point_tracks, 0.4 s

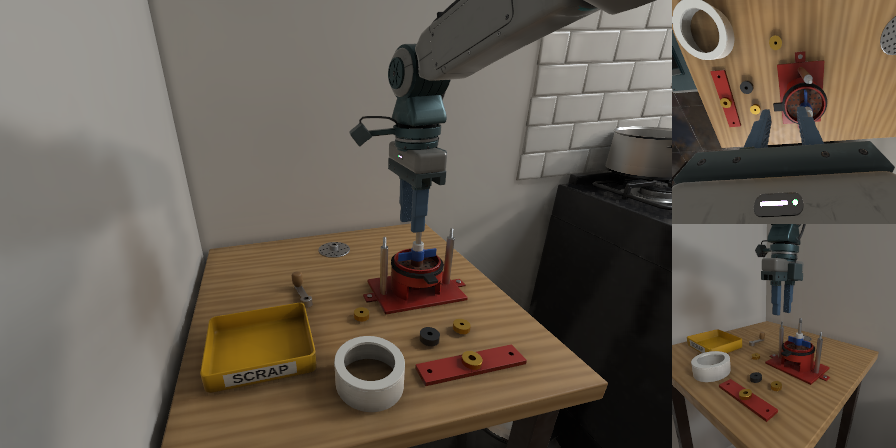R 126 -8 575, 4 91 40, -22 -39 90, 34. Camera 407, -4 -91 -41
0: (414.9, 145.4, 0.526)
1: (418.2, 224.7, 0.550)
2: (404.5, 212.4, 0.599)

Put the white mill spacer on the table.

0: (422.7, 149.5, 0.576)
1: (425.5, 222.0, 0.600)
2: (412.4, 210.9, 0.649)
